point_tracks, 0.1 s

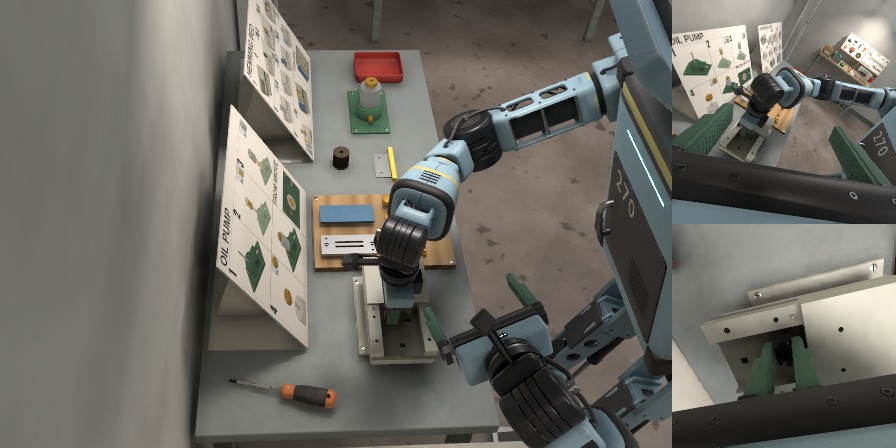R 105 166 1351, -2 66 75, -5 -75 66, 19. L 183 103 969, -21 -49 85, 92 -38 1, 110. Base. Camera 1193, 3 -66 -75
0: (396.6, 272.4, 1.261)
1: (392.0, 319.9, 1.339)
2: (389.8, 302.7, 1.364)
10: (507.8, 356.9, 0.867)
11: (515.6, 281.1, 0.970)
12: (426.6, 318.0, 0.969)
base: (0.000, 0.000, 0.000)

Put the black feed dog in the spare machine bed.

0: (396.4, 274.6, 1.264)
1: (391.3, 317.6, 1.348)
2: (390.2, 308.8, 1.361)
10: (508.0, 356.9, 0.867)
11: (515.8, 281.0, 0.970)
12: (426.7, 318.0, 0.969)
